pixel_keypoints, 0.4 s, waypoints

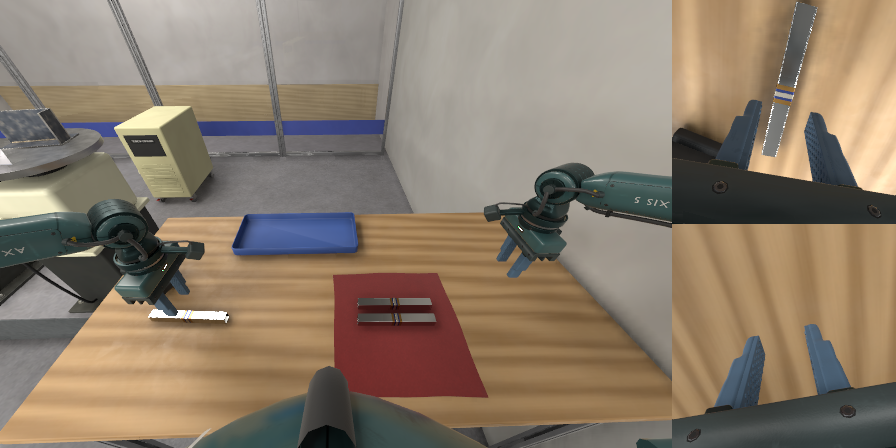R 388 91 549, 1 76 65, 0 -65 76, 36. L -330 157 506, 0 76 65, -4 65 -76, 38. Base. Camera 526, 0 -76 -65

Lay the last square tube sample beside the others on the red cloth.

R698498500 L328586589 B500500500
